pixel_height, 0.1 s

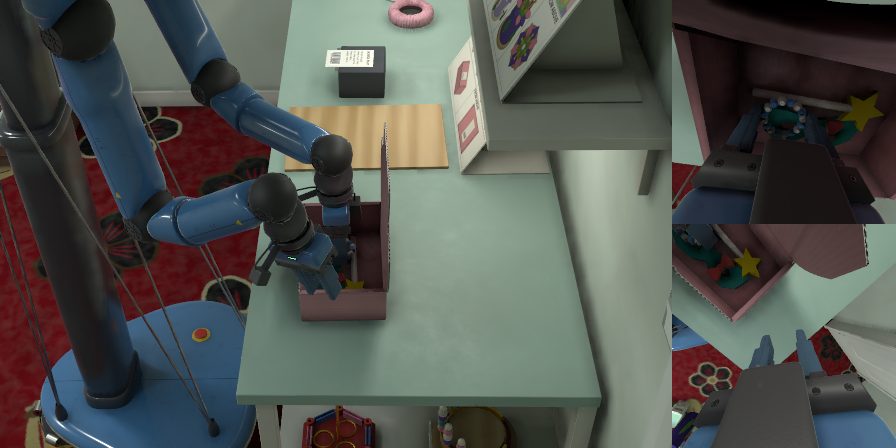R -59 1119 1102, 30 95 8, 83 -22 -51, 35. L -34 1249 1341, 3 100 -1, 0 -1 -100, 63. Base. Camera 1279, -2 66 75, 100 3 0

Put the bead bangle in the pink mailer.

R322286160 L339245030500500500518 B500500500
